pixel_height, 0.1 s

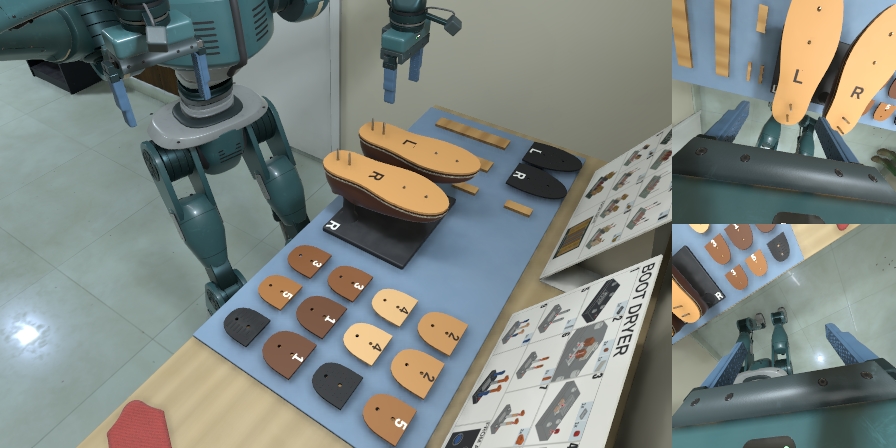R -254 397 667, 0 100 0, -78 0 -63, 110. L 131 507 916, 1 100 0, -55 0 -83, 92. Base. Camera 786, 0 70 72, 100 0 0

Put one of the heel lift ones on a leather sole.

R167102389 L401084279500500500500 B500491544
